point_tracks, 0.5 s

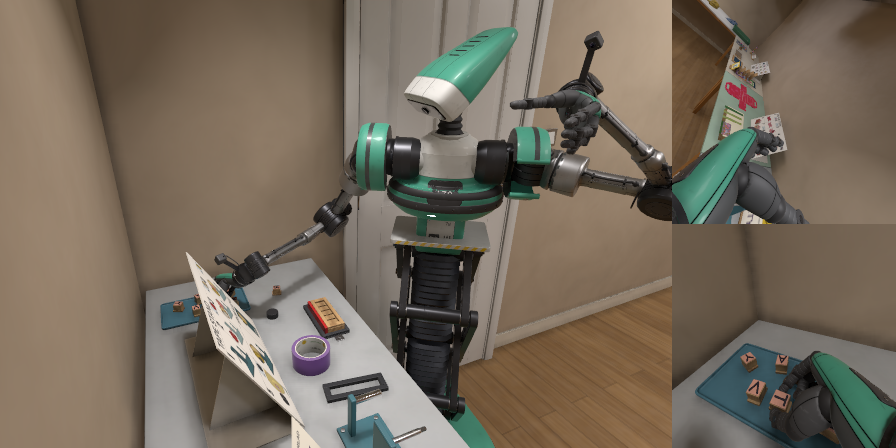R -386 249 1237, -49 87 3, -50 -32 81, 11, tips 15 27 124, 16 64 126, 7 44 74, -10 40 66, -22 39 59. L 338 -179 657, -94 21 -27, -34 -51 79, 96, tips 15 12 123, 21 -106 124, 4 -106 125, -13 -107 122, -28 -104 102. Base. Camera 718, -1 -93 -38
0: (228.8, 270.1, 1.233)
1: (211.2, 306.2, 1.224)
2: (208.6, 301.3, 1.250)
3: (0.015, 0.027, 0.124)
4: (0.016, 0.064, 0.126)
5: (0.007, 0.044, 0.074)
6: (-0.010, 0.040, 0.066)
7: (-0.022, 0.039, 0.059)
10: (597.4, 104.4, 0.689)
11: (516.9, 104.0, 0.702)
12: (570.1, 125.5, 0.611)
13: (0.015, 0.012, 0.123)
14: (0.021, -0.106, 0.124)
15: (0.004, -0.106, 0.125)
16: (-0.013, -0.107, 0.122)
17: (-0.028, -0.104, 0.102)
base: (0.000, 0.000, 0.000)

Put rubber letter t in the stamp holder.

0: (228.8, 270.1, 1.233)
1: (210.7, 305.2, 1.229)
2: (209.1, 302.1, 1.245)
3: (0.016, 0.043, 0.120)
4: (0.018, 0.047, 0.121)
5: (0.007, 0.044, 0.071)
6: (-0.010, 0.040, 0.063)
7: (-0.021, 0.040, 0.057)
